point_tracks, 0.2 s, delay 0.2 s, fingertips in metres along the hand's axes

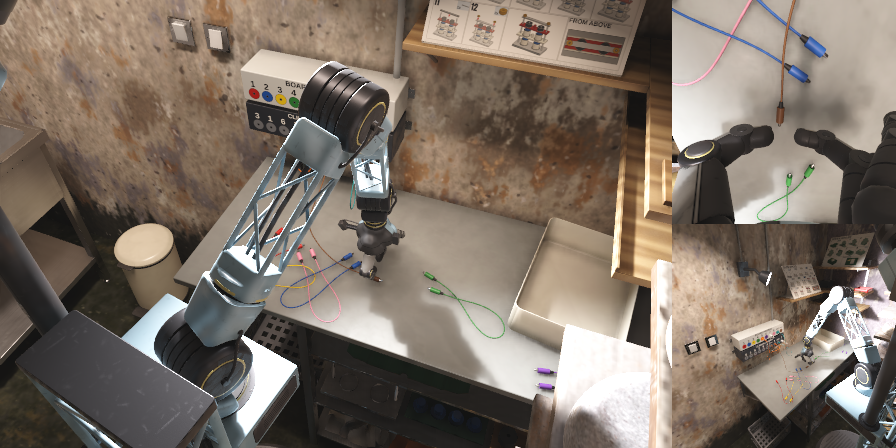R 112 116 1528, 6 68 73, 41 -68 60, 24, tips 0 -25 158, 30 125 157, 0 23 160, -30 125 157. Base. Camera 1239, -2 -70 -72
0: (374.5, 235.9, 1.440)
1: (372.1, 270.1, 1.515)
2: (377.9, 258.6, 1.541)
3 thumb: (0.000, -0.025, 0.158)
4 index: (0.030, 0.125, 0.157)
5 middle: (0.000, 0.023, 0.160)
6 ring: (-0.030, 0.125, 0.157)
base: (0.000, 0.000, 0.000)

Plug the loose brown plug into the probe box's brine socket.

0: (372.5, 248.2, 1.475)
1: (368.8, 280.7, 1.550)
2: (375.2, 269.6, 1.576)
4 index: (0.030, 0.125, 0.156)
5 middle: (0.000, 0.022, 0.160)
6 ring: (-0.030, 0.125, 0.156)
